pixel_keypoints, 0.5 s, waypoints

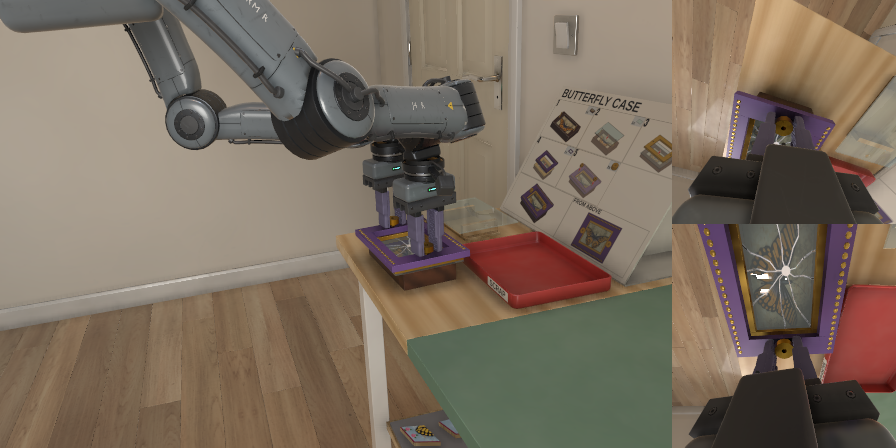R 156 37 1025, 9 93 35, 90 -22 36, 26. L 111 -11 1169, 8 94 34, 90 -21 37, 26. Base. Camera 474, -9 -93 -35

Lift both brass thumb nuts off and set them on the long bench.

R586430500589533499588526501 L553401499556487500556492498
